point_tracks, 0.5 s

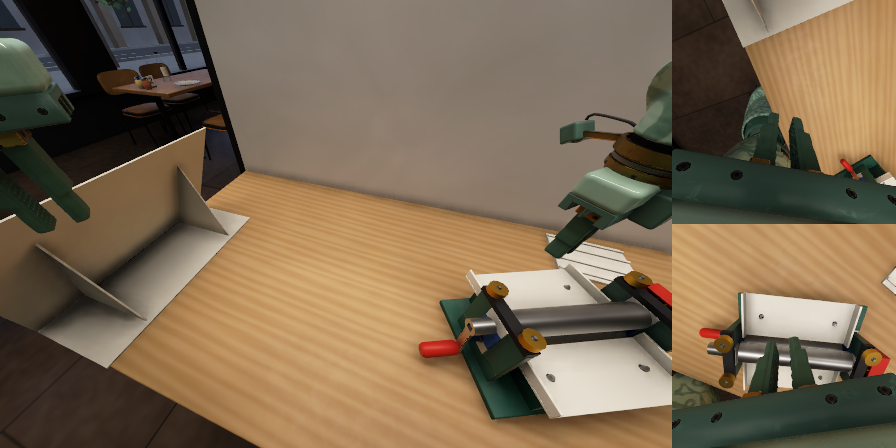R 330 32 325, -1 73 68, 92 -26 30, 14. L -257 -11 206, 0 74 67, 79 -42 45, 14. Base. Head 1 42. Camera 446, 0 -74 -67
0: (639.7, 171.5, 0.243)
1: (554.7, 248.4, 0.320)
2: (569.2, 241.5, 0.330)
10: (-124.5, 44.1, 0.125)
11: (79.9, 203.7, 0.214)
12: (29.5, 218.2, 0.198)
base: (0.000, 0.000, 0.000)
head: (0.012, 0.737)

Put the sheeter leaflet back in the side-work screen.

0: (640.0, 171.5, 0.243)
1: (554.8, 248.4, 0.320)
2: (569.3, 241.5, 0.330)
10: (-125.1, 44.1, 0.125)
11: (79.7, 203.7, 0.214)
12: (29.2, 218.3, 0.198)
base: (0.002, 0.021, 0.284)
